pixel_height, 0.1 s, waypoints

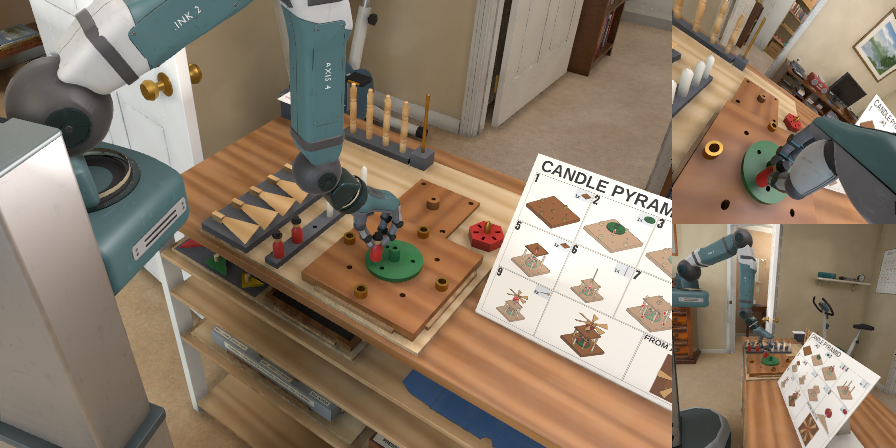R 71 744 874, 5 100 2, 88 -6 47, 8, tips 16 33 124, 24 56 126, 6 56 125. Base. Camera 843, 0 63 78, 100 1 0

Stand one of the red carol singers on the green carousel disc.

R379239102500500500492t500508498i499495498m500497499 B500500500
